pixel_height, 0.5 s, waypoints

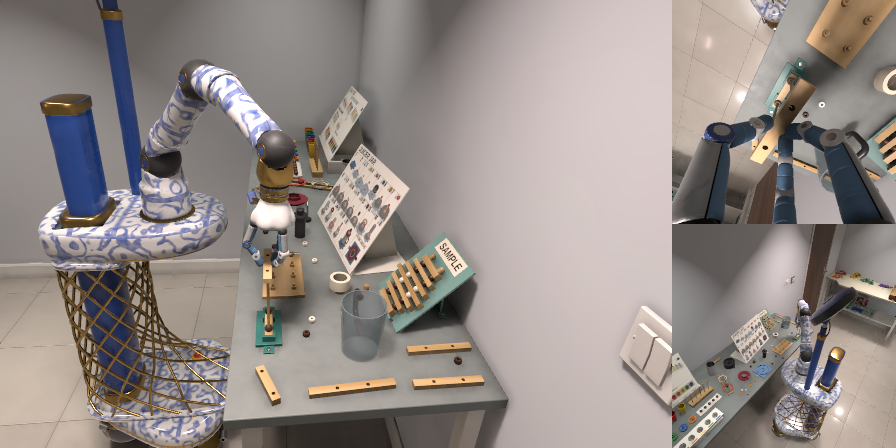R -114 510 822, -5 100 -2, 99 5 14, 12, tips 0 -22 147, 5 7 144, -8 7 143. Base. Camera 701, 2 45 89, 100 -5 0

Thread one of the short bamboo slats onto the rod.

R271271161500500500488t500510496i496494497m503495497 B500500500
